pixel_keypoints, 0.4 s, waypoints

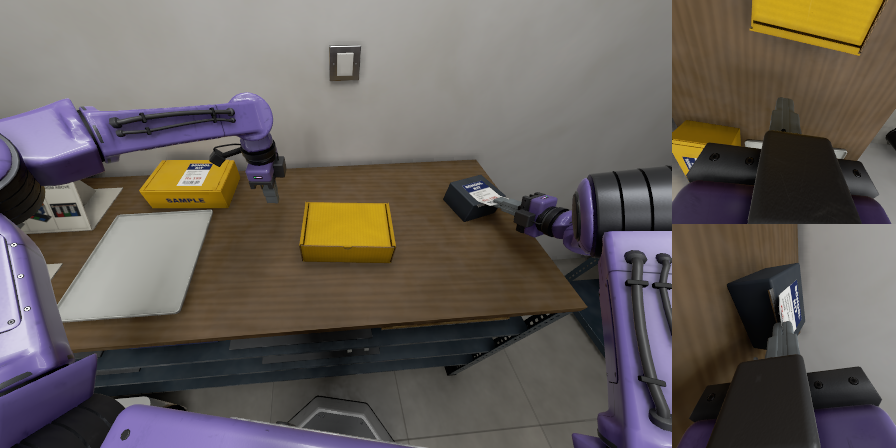R 458 -59 695, -31 -38 87, -14 -89 -44, 0. L -159 -66 624, 0 62 78, -1 78 -62, 0. Base. Head 7 49. Camera 579, 0 -65 -76

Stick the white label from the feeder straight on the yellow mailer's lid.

R721472414671453425671447430 L425400500435466496437453504 B500500500
